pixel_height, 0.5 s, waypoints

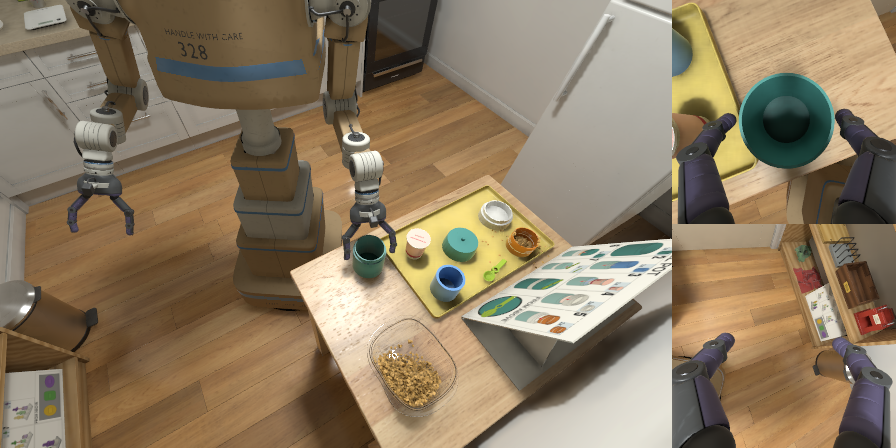R -623 668 466, -18 78 -60, -94 -31 -12, 106, tips 0 -62 146, 0 61 147. L 77 737 429, 8 87 -48, -99 0 -16, 108, tips 0 64 146, 0 -60 147. Base. Camera 805, -2 82 58, 100 2 0

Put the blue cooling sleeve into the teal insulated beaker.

R102228137500500500499t500500499i500500500 L369247083500500500498t500498500i500500500 B500500500
